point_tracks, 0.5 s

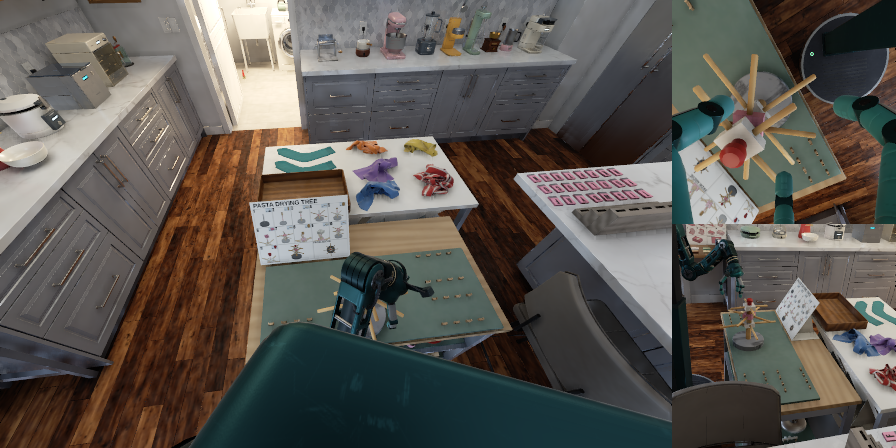R 131 209 659, 11 66 74, -79 51 -34, 98, tips 0 -58 153, 49 29 153, -50 29 153. Base. Head -75 50. Camera 1003, 0 -64 -77
0: (385.7, 278.8, 0.571)
1: (399.2, 287.8, 0.680)
2: (367.2, 314.9, 0.639)
3: (0.000, -0.058, 0.153)
4: (0.049, 0.029, 0.153)
5: (-0.050, 0.029, 0.153)
base: (0.000, 0.000, 0.000)
head: (-1.314, 0.872)

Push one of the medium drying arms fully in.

0: (339.2, 252.6, 0.661)
1: (365.3, 260.7, 0.760)
2: (340.7, 290.5, 0.722)
3: (0.000, -0.057, 0.153)
4: (0.050, 0.029, 0.153)
